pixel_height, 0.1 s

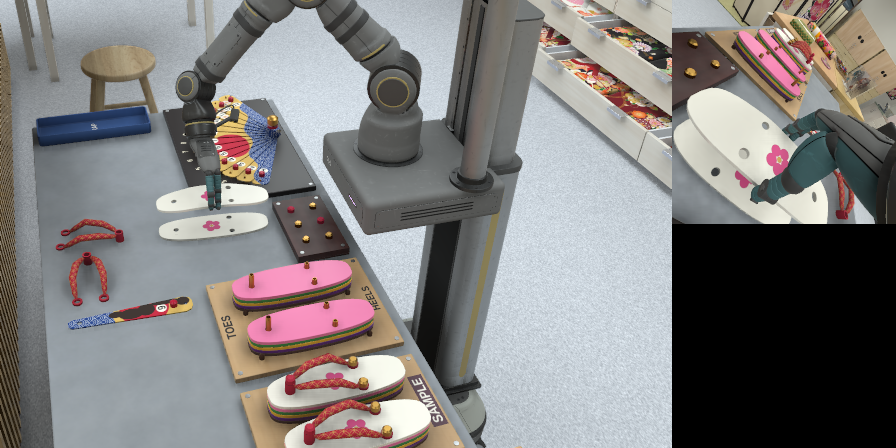R -212 904 1310, 0 100 -1, 25 -1 -97, 75, tips 13 -4 104, 18 85 106, 3 84 105. Base. Camera 984, 3 60 80, 100 -5 0

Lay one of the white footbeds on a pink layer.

R220183125500499499485t500504501i500502499m500498500 B500500500
